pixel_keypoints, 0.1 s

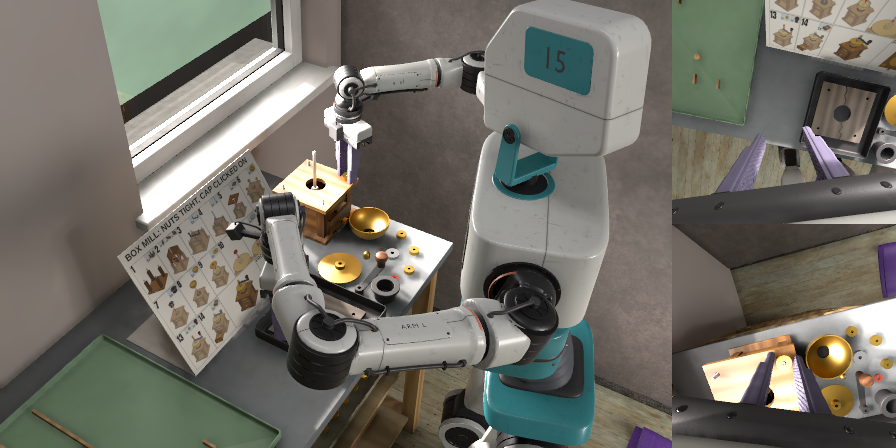R 28 -124 1818, 0 76 65, 59 52 -61, 31. L -93 177 1359, 0 76 65, 19 -64 75, 61. Base. Camera 1215, 0 -76 -65

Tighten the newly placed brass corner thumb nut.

R511364500503416501517433499 B500500500
